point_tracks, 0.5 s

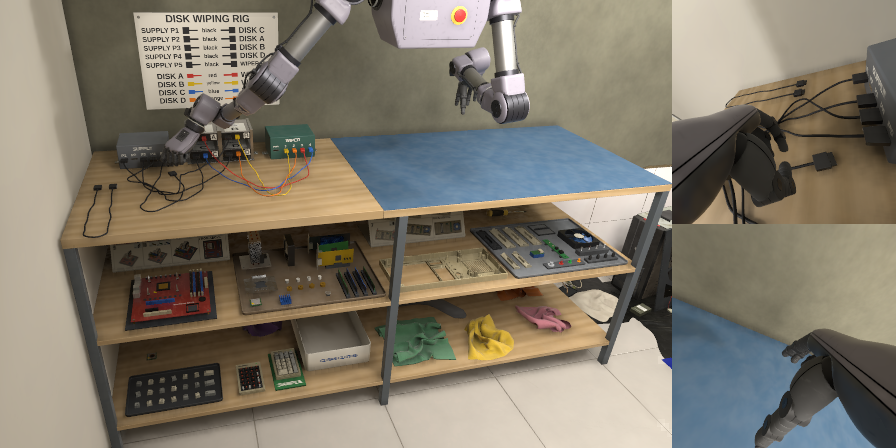R 476 -444 2017, -3 88 48, 9 -47 88, 96, tips 15 -12 123, 26 105 124, 5 106 125, -16 106 122, -40 102 103. L -533 -193 1778, -15 81 57, 65 -36 67, 5, tips 16 -32 108, 22 -61 110, 5 -44 74, -11 -40 66, -27 -38 60. Base. Camera 736, 3 -88 -47
0: (465.1, 74.1, 1.960)
1: (462.2, 110.4, 1.966)
2: (458.6, 101.9, 2.068)
3: (0.015, -0.012, 0.123)
4: (0.026, 0.105, 0.124)
5: (0.005, 0.106, 0.125)
6: (-0.016, 0.106, 0.122)
7: (-0.040, 0.102, 0.103)
10: (175.2, 133.0, 1.709)
11: (179.1, 164.2, 1.787)
12: (172.7, 166.3, 1.770)
13: (0.016, -0.032, 0.108)
14: (0.022, -0.061, 0.110)
15: (0.005, -0.044, 0.074)
16: (-0.011, -0.040, 0.066)
17: (-0.027, -0.038, 0.060)
base: (0.000, 0.000, 0.000)

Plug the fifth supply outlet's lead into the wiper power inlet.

10: (172.0, 139.0, 1.736)
11: (176.2, 169.5, 1.814)
12: (169.8, 171.6, 1.797)
13: (0.015, -0.032, 0.108)
17: (-0.027, -0.037, 0.060)
